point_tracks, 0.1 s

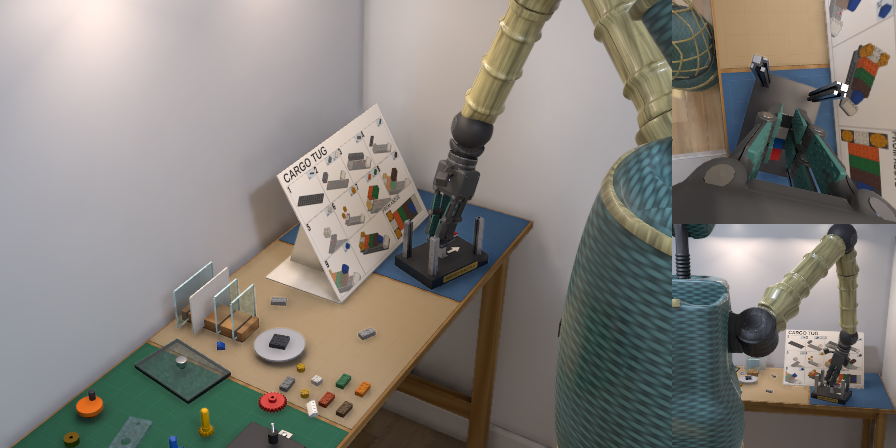R 228 11 1961, -25 91 33, -61 -41 68, 16. Base. Camera 1116, 0 -86 -52
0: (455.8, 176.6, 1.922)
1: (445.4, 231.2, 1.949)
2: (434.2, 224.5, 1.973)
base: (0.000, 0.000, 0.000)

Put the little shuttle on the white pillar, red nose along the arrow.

0: (455.9, 178.5, 1.923)
1: (444.7, 232.5, 1.952)
2: (435.0, 226.7, 1.973)
